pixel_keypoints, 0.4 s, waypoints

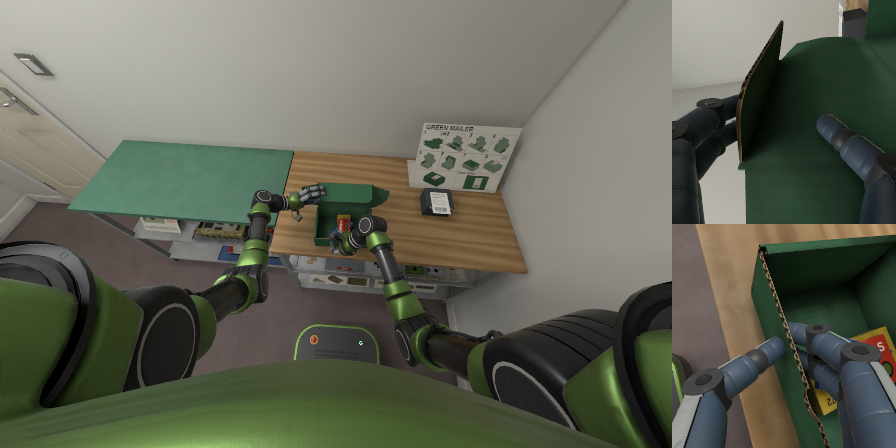R -12 70 921, -50 -2 87, 30 -94 15, 0, tips 0 -6 143, 12 7 146, -12 8 146. L -50 -116 889, 97 -24 -6, 12 22 97, 55, tips 0 36 146, 12 -36 147, -12 -38 147. Base. Camera 1702, 0 -50 -87

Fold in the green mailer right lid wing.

R512528500495527500497521500t500511495i500488494m500489495 L456467477487462489483449465t500515499i500495499m500495499 B500501500
